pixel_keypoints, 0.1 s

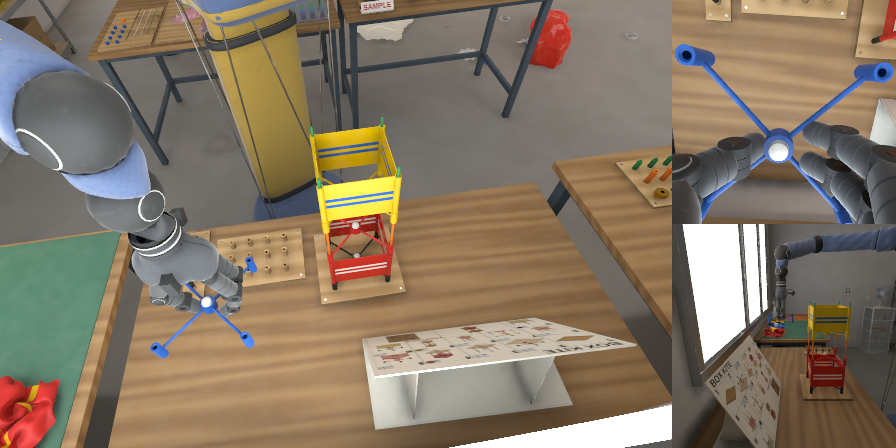R -213 132 606, 7 61 79, 99 -14 2, 30, tips 0 -27 176, 15 26 178, -15 26 178. Base. Camera 869, -7 -60 -80

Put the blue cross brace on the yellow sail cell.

R358512460375578468396573468t500511497i500491497m500490497 B500500500
